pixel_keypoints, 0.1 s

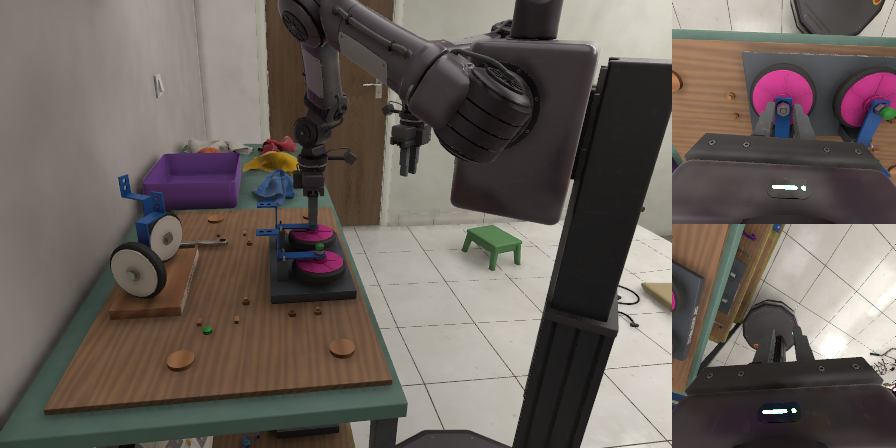R 190 -141 1202, -2 92 40, 71 -27 65, 26. L -56 -16 1093, -2 92 40, 9 40 -91, 26. Base. Camera 531, 2 -92 -40

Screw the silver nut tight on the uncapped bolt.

R575350500 L476417501476494501476483501 B500500500
